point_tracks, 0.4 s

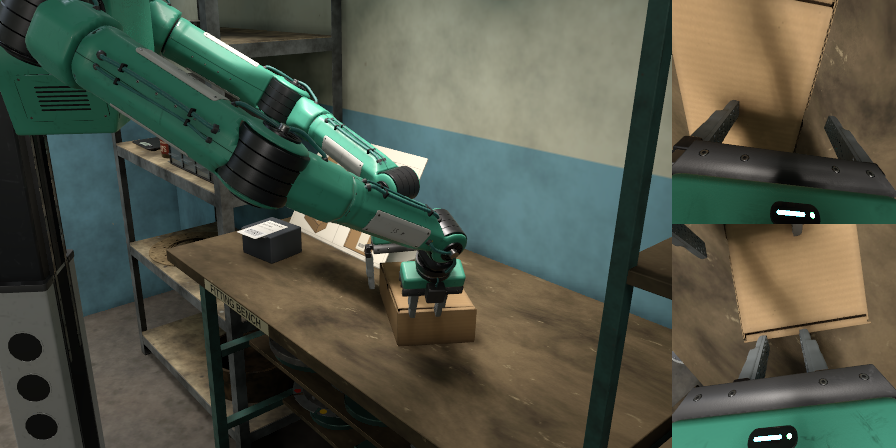R 172 166 1230, -2 70 71, 100 -4 8, 39. L 135 118 1351, 7 93 35, -100 9 -5, 110. Base. Camera 669, -1 -94 -35
0: (432.3, 268.2, 1.145)
1: (408.9, 309.6, 1.228)
2: (439.2, 307.9, 1.232)
10: (397.1, 225.9, 1.309)
11: (368.5, 281.5, 1.348)
12: (429.1, 276.0, 1.354)
base: (0.000, 0.000, 0.000)

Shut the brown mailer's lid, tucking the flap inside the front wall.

0: (432.0, 270.3, 1.147)
1: (408.5, 311.7, 1.230)
2: (439.0, 310.1, 1.234)
10: (399.2, 225.6, 1.309)
11: (368.2, 280.2, 1.347)
12: (428.7, 277.0, 1.355)
